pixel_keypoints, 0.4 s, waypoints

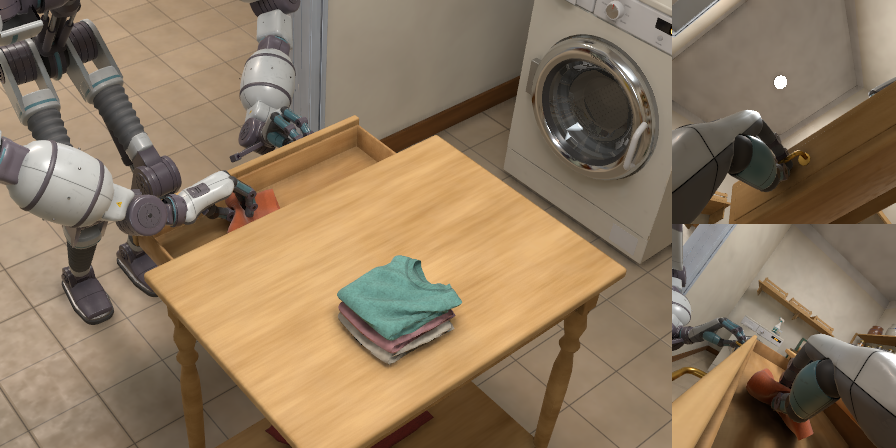R -200 -29 2025, 50 38 78, 68 -73 -9, 3, tips 26 42 154, 29 67 155, 8 65 154. L -76 -184 2238, 62 53 -58, -2 75 66, 0, tips 20 -57 151, 30 -66 153, 5 -60 152. Base. Camera 2073, 3 -75 -66

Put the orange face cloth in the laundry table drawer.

R369448499399487499404479500t501542482i500474487m499487494 L437344500466385500466375500t506470484i498521491m502505497 B500500500
